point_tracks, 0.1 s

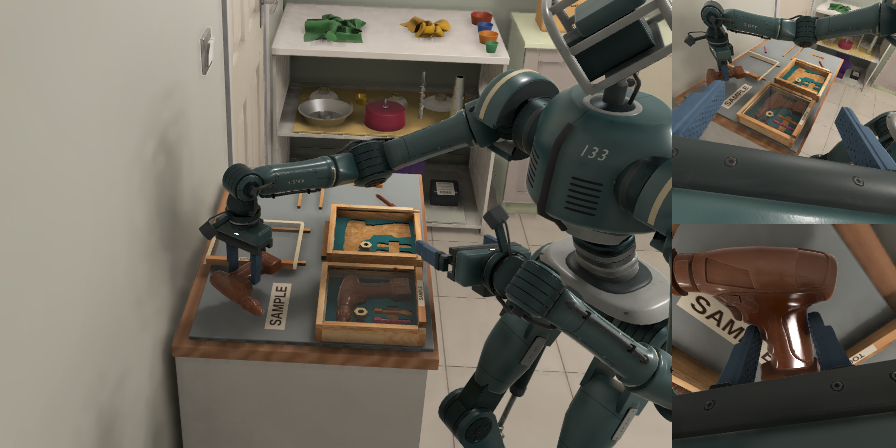R -187 100 1693, -4 86 51, -82 -31 48, 47. L 187 33 1282, -37 -25 90, 93 -7 36, 110. Base. Camera 1032, 3 -86 -51
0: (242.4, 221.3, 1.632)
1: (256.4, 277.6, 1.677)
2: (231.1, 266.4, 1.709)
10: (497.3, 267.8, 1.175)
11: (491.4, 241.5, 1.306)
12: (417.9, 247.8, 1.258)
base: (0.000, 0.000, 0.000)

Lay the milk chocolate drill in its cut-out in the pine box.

0: (252.7, 202.4, 1.654)
1: (263.8, 258.7, 1.697)
2: (243.4, 247.3, 1.732)
10: (497.5, 267.5, 1.175)
11: (491.6, 241.3, 1.306)
12: (418.1, 247.5, 1.259)
